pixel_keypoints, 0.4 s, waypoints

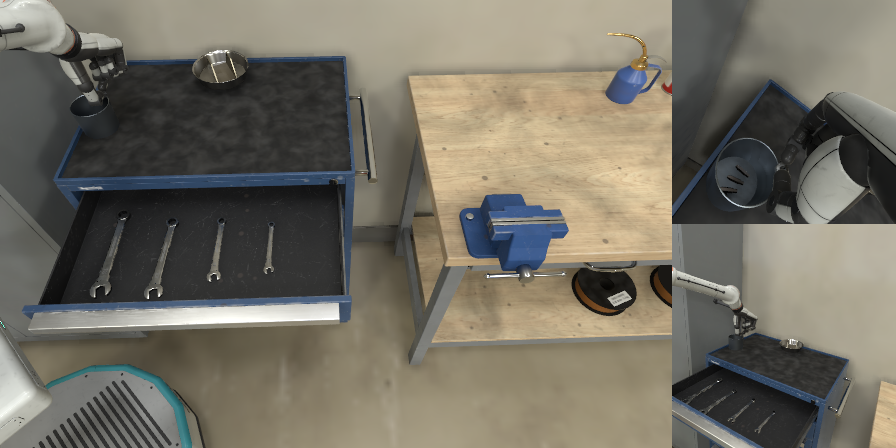R -551 -306 1023, 0 59 81, -5 -81 59, 2, tips 24 49 155, 26 81 156, 10 64 89, -15 61 79, -31 60 72. Camera 839, 0 -59 -81

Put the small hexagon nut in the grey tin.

R230244486254316489257309485t501507497i501493497m500500500r500501500l501500500
